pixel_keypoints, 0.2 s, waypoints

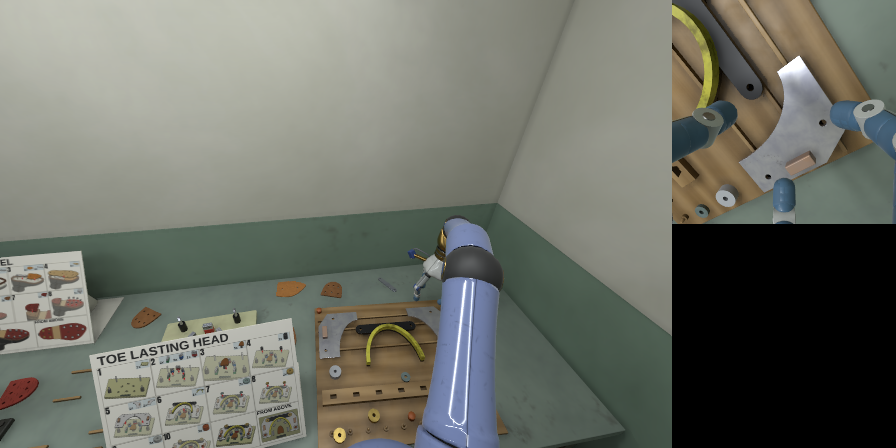R 296 228 880, -18 86 47, 86 -9 50, 73, tips 0 -45 147, 38 22 147, -38 22 147. Base. Camera 808, 0 -83 -56

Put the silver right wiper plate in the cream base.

R631576494600615509626617489t500499500i500500500m500500500 B500500500
